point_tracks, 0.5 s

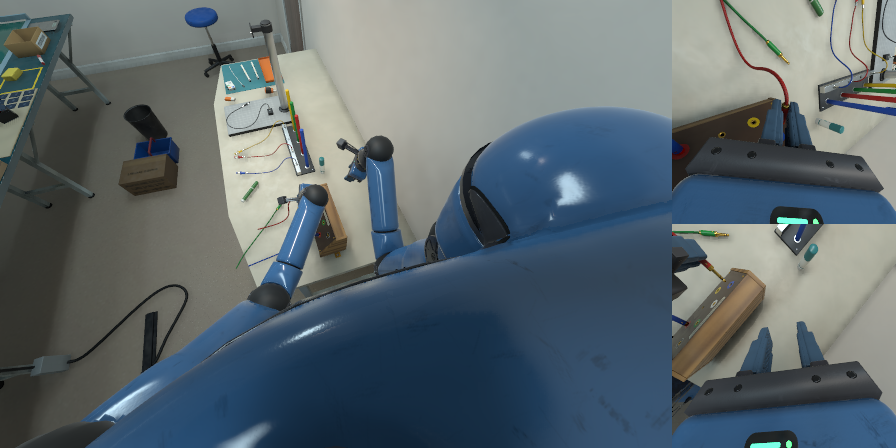R 54 -185 811, -27 5 96, 35 -92 15, 36. L -137 -98 875, -34 -8 94, 7 -100 -6, 11. Camera 1685, 0 -44 -90
0: (362.6, 161.6, 0.696)
1: (347.1, 179.0, 0.807)
2: (352.5, 165.1, 0.815)
10: (306.7, 197.0, 0.763)
11: (300.1, 194.0, 0.874)
12: (299.6, 201.8, 0.876)

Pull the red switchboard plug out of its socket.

0: (362.8, 161.9, 0.696)
1: (347.3, 179.1, 0.807)
2: (352.6, 165.3, 0.815)
10: (292.6, 203.7, 0.769)
11: (292.6, 206.7, 0.887)
12: (293.3, 211.7, 0.886)
